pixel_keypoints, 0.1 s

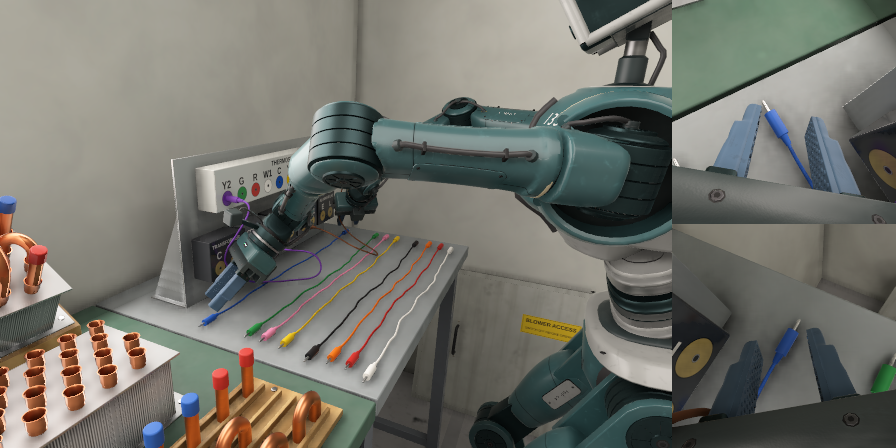R 34 -11 1236, -18 47 86, 97 -6 23, 38. L -215 131 769, -66 75 -6, -38 -27 88, 37. Base. Camera 1253, 2 -95 -30

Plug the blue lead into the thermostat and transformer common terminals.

R520460500501494500520492500 L424533500377598500382618500 B500500500
